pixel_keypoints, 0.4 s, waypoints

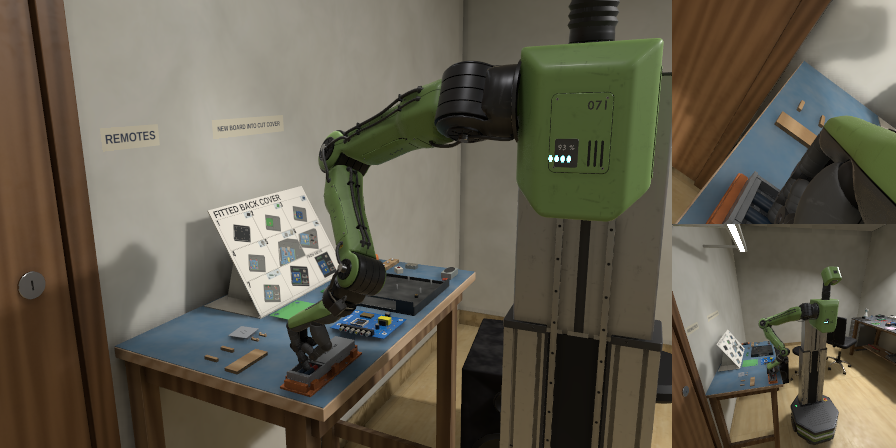R -57 268 1081, -2 97 23, -87 -13 47, 0, tips 21 44 80, 18 44 123, 6 43 75, -10 41 66. Base. Camera 534, -3 -98 -22

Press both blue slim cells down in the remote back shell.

R469610499473700499464696499t500500500i500498499m500500500r500499500
